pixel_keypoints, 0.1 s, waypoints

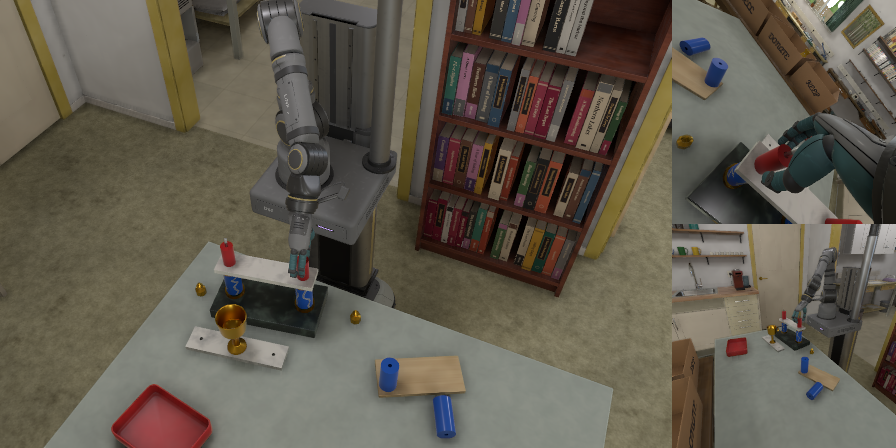R -68 81 1272, 0 69 73, -23 71 -67, 41, tips 12 13 104, 18 66 105, 3 66 105. Base. Camera 1954, 0 -69 -73

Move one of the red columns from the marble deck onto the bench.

R464497499470543498463571501t500501500i500499500m500499500 B501500500
